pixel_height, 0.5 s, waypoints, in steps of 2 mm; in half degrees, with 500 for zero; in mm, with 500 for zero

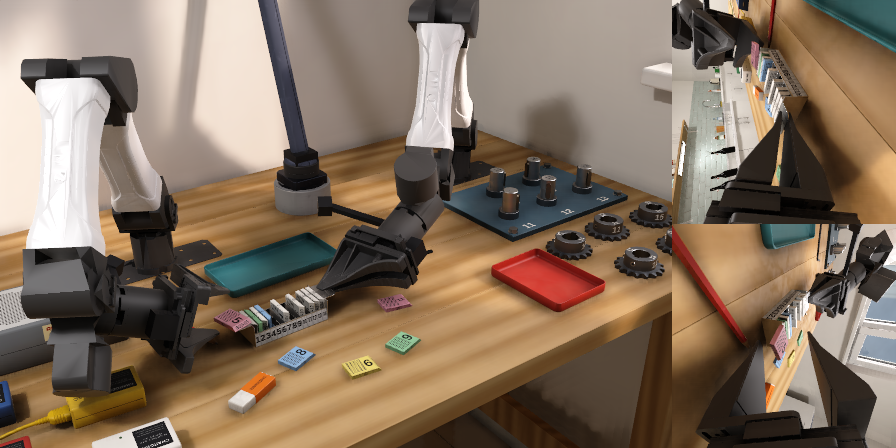R -166 501 794, 81 41 42, 28 -90 34, 52. L -28 516 874, -60 40 -70, 28 92 29, 6. Camera 1347, -1 44 90, 100 3 0

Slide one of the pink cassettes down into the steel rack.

R215308424501500500487 L325284416500500500496
